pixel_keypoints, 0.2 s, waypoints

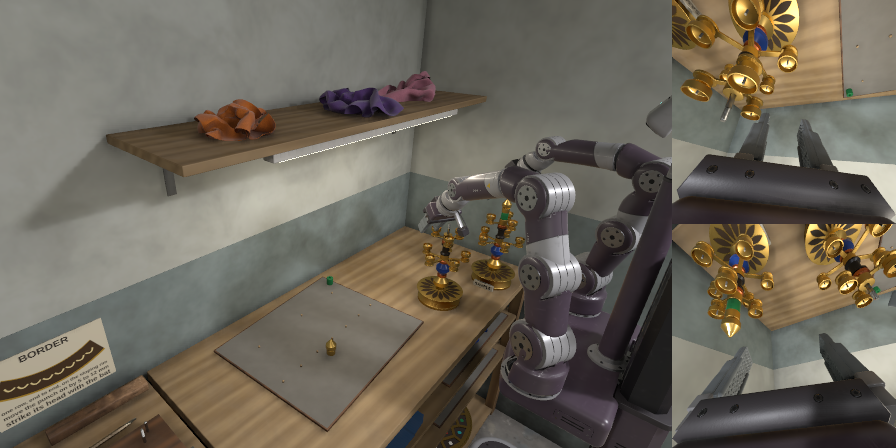R 532 -106 1324, -35 49 80, -83 22 -50, 94. L 295 8 1278, -21 46 86, -95 12 -30, 40. Base. Camera 843, 2 -90 -43

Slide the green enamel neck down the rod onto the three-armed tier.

R686418500671446500649455500 L577492540553520532569516537 B500500500
